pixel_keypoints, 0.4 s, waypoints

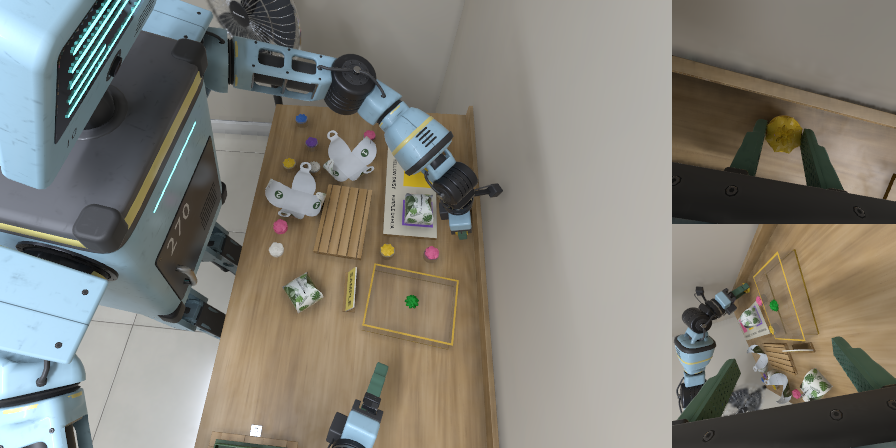R 66 296 688, 34 -40 85, -19 86 48, 100. L 327 9 1009, 34 47 82, -8 88 -47, 37. Base. Camera 1735, -3 -47 -88

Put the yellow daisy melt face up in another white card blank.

R516839500 L631433400636489411633462409
